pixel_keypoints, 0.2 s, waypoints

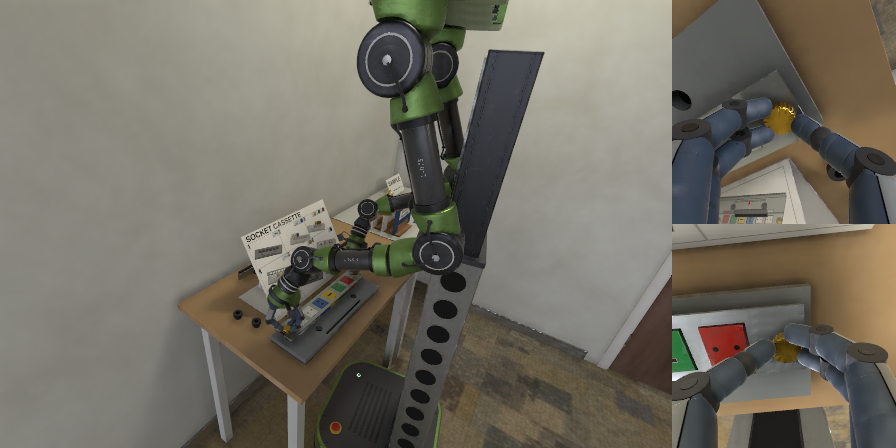R 69 174 1205, -4 88 48, 58 -37 73, 12, tips 0 -16 143, 12 9 145, -12 18 146. L -150 304 928, -4 89 46, -95 11 -29, 13, tips 0 14 144, 12 -18 146, -12 -14 145. Base. Camera 1568, 6 -89 -46

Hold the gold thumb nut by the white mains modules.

R520526500515568505520565494t500512496i500494498m500483493 L447604498446653500452650496t500476488i500527487m500518492 B500500500
